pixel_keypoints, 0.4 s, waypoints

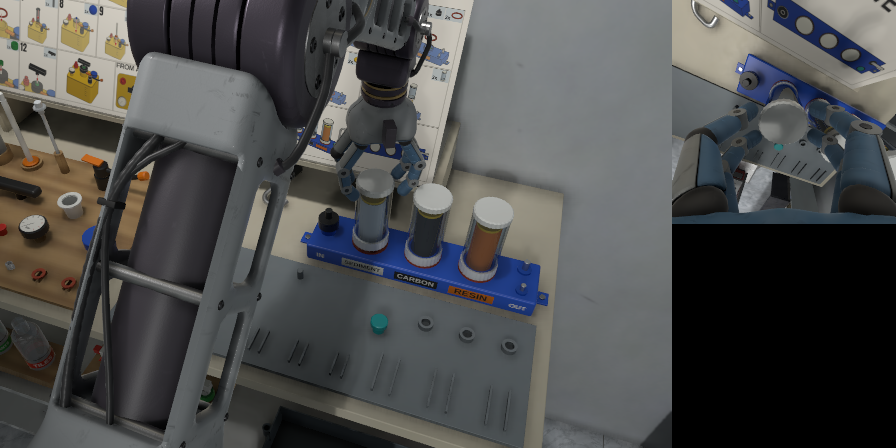R 59 -63 873, -2 70 72, 99 -11 13, 56, tips 19 -36 146, 18 36 146, -18 36 147, -18 -36 146. Camera 748, 2 -70 -72

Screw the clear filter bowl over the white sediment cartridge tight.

R545335500528459476549411523t500500500i500500500m500500500r500500500
